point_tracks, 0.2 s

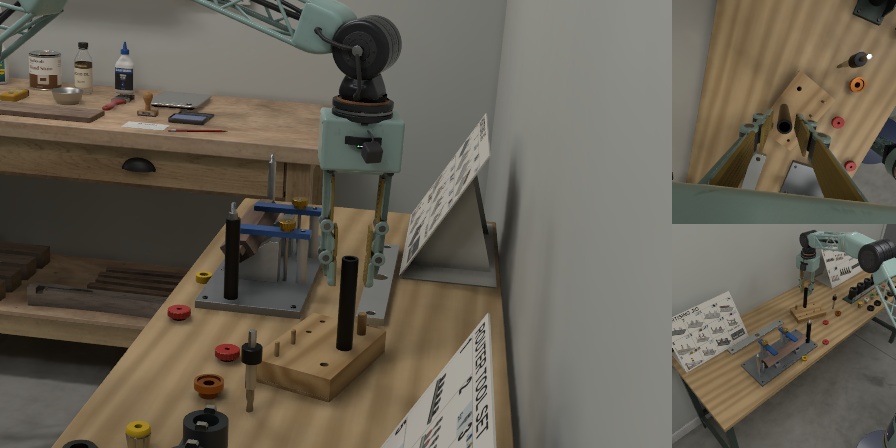R 22 68 1553, -7 95 31, -100 -4 -9, 44. Camera 1558, 6 -95 -30
0: (355.2, 192.2, 1.516)
1: (370.2, 268.1, 1.556)
2: (328.5, 266.5, 1.551)

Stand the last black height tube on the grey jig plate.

0: (354.8, 193.6, 1.517)
1: (370.0, 269.5, 1.557)
2: (328.4, 268.0, 1.551)
